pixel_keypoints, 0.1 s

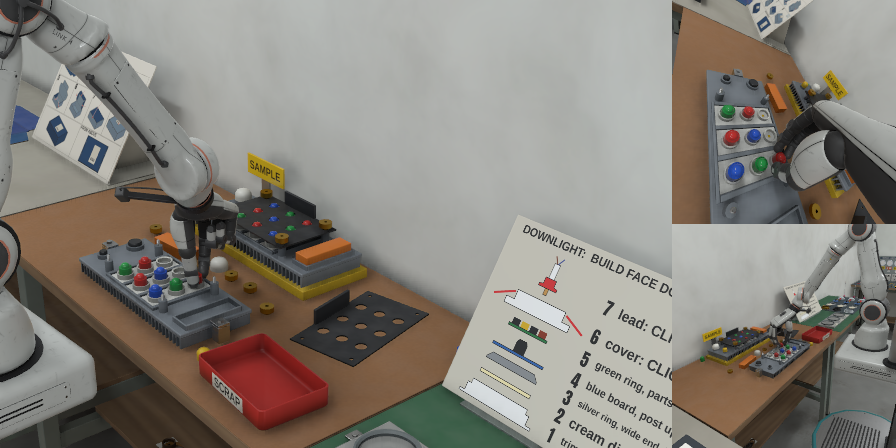R -259 88 1855, -1 91 42, 4 -42 91, 15, tips 21 47 176, 34 83 178, 9 83 177, -15 61 79, -31 60 72. Base. Camera 909, 1 -91 -41

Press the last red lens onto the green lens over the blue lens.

R356481500359574503360566497t500500500r500500500l501500500 B500500500
